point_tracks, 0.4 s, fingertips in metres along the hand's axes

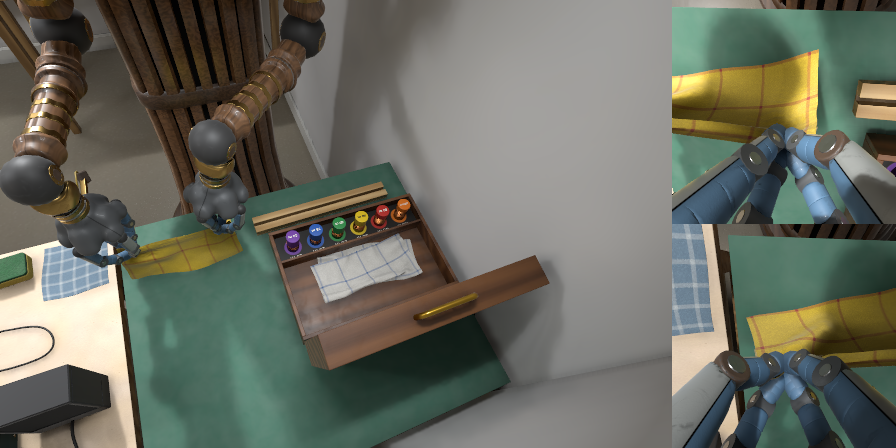R -480 56 850, 4 45 89, 92 34 -21, 2, tips 0 -10 179, 9 0 181, -3 12 181, -13 4 178. L -285 2 901, -22 53 82, 35 -74 57, 0, tips 0 9 180, 10 2 184, -3 -8 183, -14 -1 178. Camera 922, 9 -49 -87
0: (93.9, 224.1, 0.742)
1: (122.5, 245.5, 0.852)
2: (130.1, 248.8, 0.847)
3 thumb: (0.000, -0.010, 0.179)
4 index: (0.009, 0.000, 0.181)
5 middle: (-0.003, 0.012, 0.181)
6 ring: (-0.013, 0.004, 0.178)
10: (215.8, 194.7, 0.802)
11: (220.1, 220.7, 0.906)
12: (215.7, 226.8, 0.895)
13 thumb: (0.000, 0.009, 0.180)
14 index: (0.010, 0.002, 0.184)
15 middle: (-0.003, -0.008, 0.183)
16 ring: (-0.014, -0.001, 0.178)

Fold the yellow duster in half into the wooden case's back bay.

0: (118.0, 205.2, 0.728)
1: (144.0, 231.2, 0.835)
2: (151.2, 234.2, 0.831)
3 thumb: (0.000, 0.027, 0.150)
4 index: (-0.041, 0.000, 0.132)
5 middle: (0.000, -0.041, 0.131)
6 ring: (0.033, 0.000, 0.137)
10: (238.4, 177.2, 0.787)
11: (241.3, 206.9, 0.890)
12: (237.0, 212.8, 0.878)
13 thumb: (0.000, -0.030, 0.149)
14 index: (-0.052, 0.000, 0.130)
15 middle: (0.000, 0.052, 0.130)
16 ring: (0.034, 0.000, 0.136)
